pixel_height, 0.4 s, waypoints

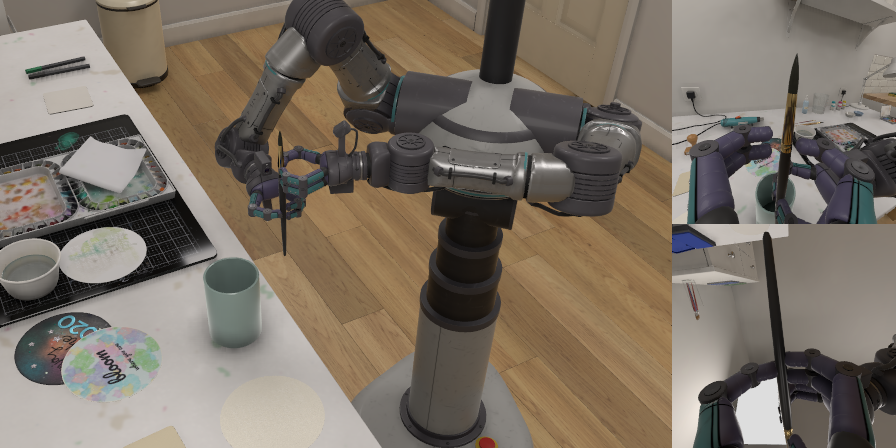R -54 667 849, 43 0 -90, 90 0 43, 3, tips 0 -9 83, 8 5 84, -8 5 84. L -65 597 853, -99 1 -11, -11 0 99, 16, tips 0 14 84, 8 -13 85, -8 -13 85. Camera 881, 1 62 78, 100 -2 0

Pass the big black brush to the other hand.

R286215214500500500497t500507496i500494496m500494496 L276169284500500500488t500495500i500508500m500508500
